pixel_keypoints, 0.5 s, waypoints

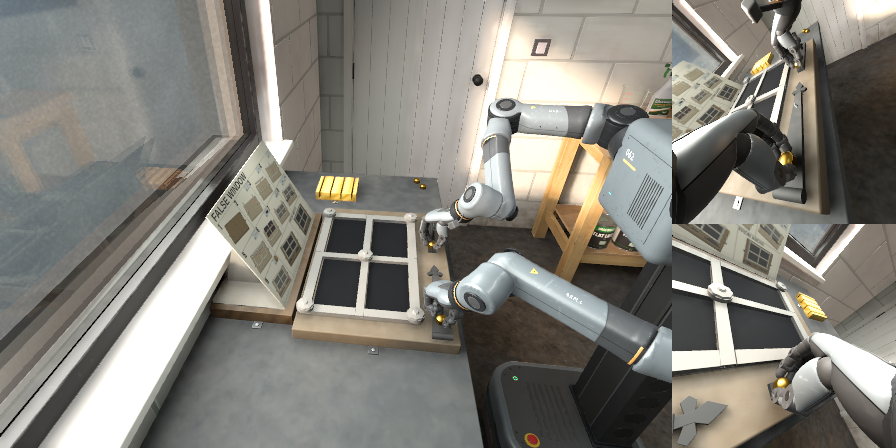R 280 55 1125, 0 82 58, -61 -46 65, 15, tips 17 31 123, 25 62 124, 6 65 125, -14 42 57. L 246 216 896, 0 81 58, 38 54 -75, 16, tips 17 -31 123, 25 -64 124, 6 -62 123, -14 -43 57. Base. Camera 718, -1 -82 -57

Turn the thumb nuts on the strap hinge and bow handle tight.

R601475500598529504593524496t500499500i500501500m500501500r500500500 L613580500608641506602631495t501500500i500499500m500499500r500500500 B500500500
